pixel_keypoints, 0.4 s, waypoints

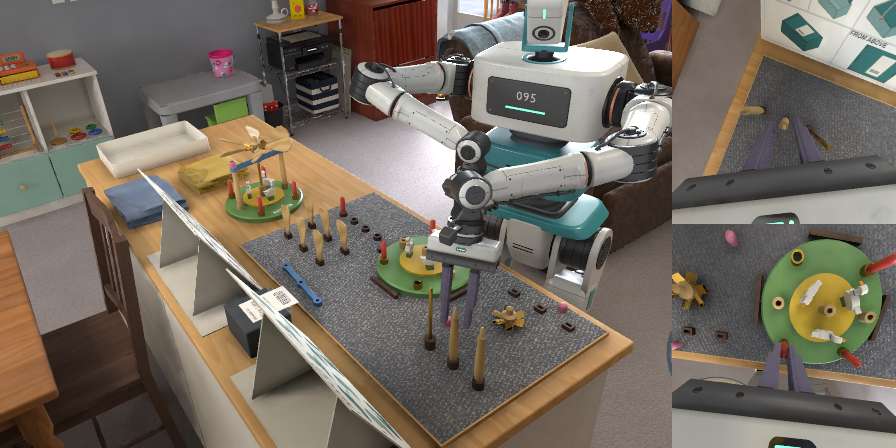R 327 49 1419, 7 85 52, -55 -40 73, 12. L 233 183 1117, -3 95 32, -90 -17 41, 34. Base. Camera 889, -7 -85 -52

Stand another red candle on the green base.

R633471504633535507628531501 L623563505604642504631652504 B500500500
